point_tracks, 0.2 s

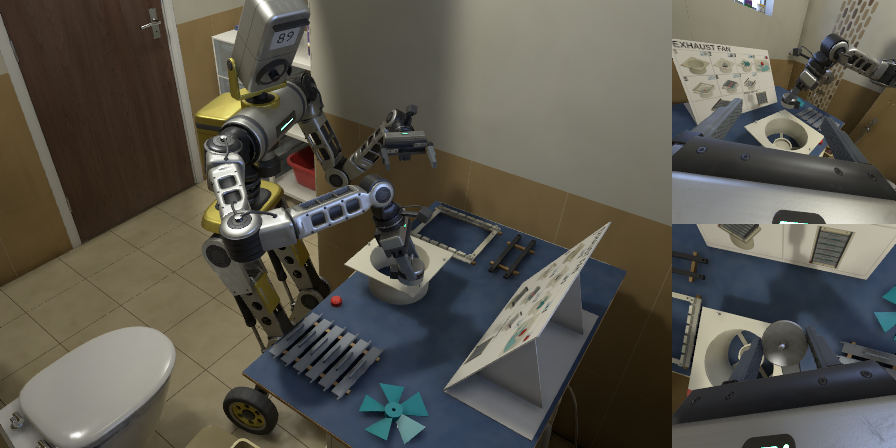R 172 94 1250, 42 78 46, -20 57 -80, 59. L 193 -156 1428, 6 66 -75, -100 6 -3, 110. Base. Camera 1810, -1 -81 -58
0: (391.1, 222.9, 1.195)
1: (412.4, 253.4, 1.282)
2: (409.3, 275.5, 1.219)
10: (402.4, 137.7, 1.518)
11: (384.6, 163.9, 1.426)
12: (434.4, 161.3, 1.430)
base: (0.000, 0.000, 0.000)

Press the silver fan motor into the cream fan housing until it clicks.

0: (388.5, 211.3, 1.235)
1: (410.7, 245.1, 1.311)
2: (403.6, 262.8, 1.258)
10: (402.3, 137.6, 1.518)
11: (384.5, 163.8, 1.426)
12: (434.3, 161.2, 1.430)
